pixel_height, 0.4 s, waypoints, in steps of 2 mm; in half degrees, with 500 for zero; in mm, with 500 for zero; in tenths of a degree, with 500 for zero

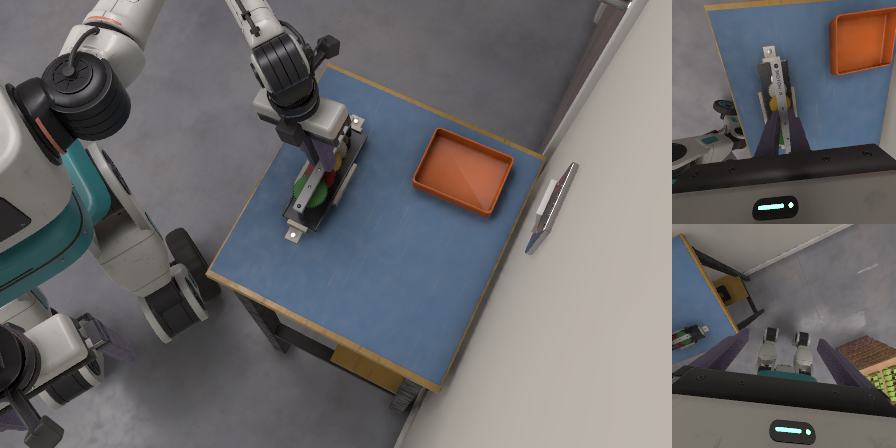R -328 849 88, 0 100 0, -85 0 -53, 128. L -54 1068 463, 16 98 -9, 88 -18 -45, 15. Base. Camera 1950, -3 95 31, 100 3 0

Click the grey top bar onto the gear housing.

R073385550 L322162433500500500485 B500500500
